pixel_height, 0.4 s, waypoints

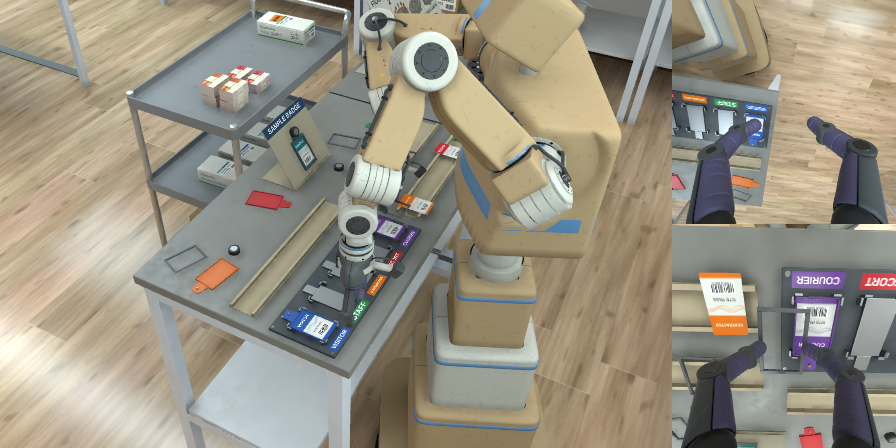R 136 1138 1373, 0 100 0, -50 0 -87, 41, tips 0 -29 146, 0 28 147. L 32 979 870, 0 100 0, -29 0 -96, 53, tips 0 35 146, 0 -35 147. Base. Camera 1204, 0 66 75, 100 0 0

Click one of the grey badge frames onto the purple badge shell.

R385219044500499501485t500515495i500477492 L354307225500500500499t500500500i500499500 B500500500
